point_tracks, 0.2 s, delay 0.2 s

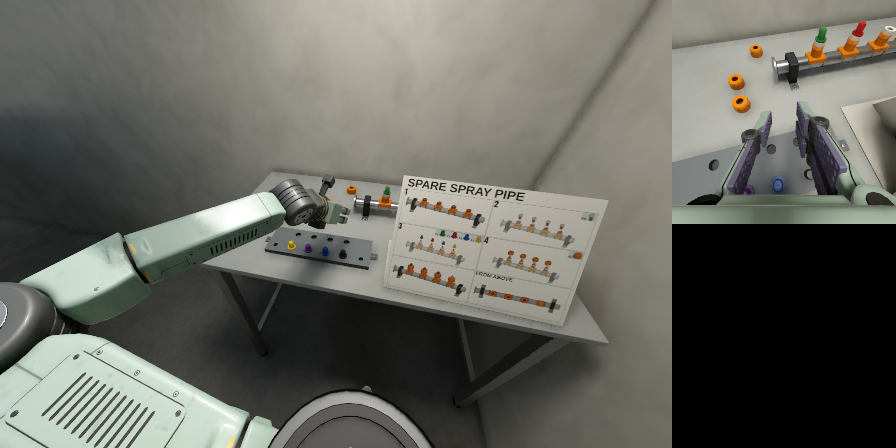R 7 -31 661, 36 4 93, 88 30 -35, 31. Base. Camera 533, 0 -76 -65
0: (320.1, 208.4, 0.549)
1: (329.7, 210.0, 0.670)
2: (345.1, 215.0, 0.652)
base: (0.000, 0.000, 0.000)

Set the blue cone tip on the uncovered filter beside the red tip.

0: (307.2, 236.1, 0.520)
1: (314.7, 232.7, 0.643)
2: (331.4, 236.9, 0.630)
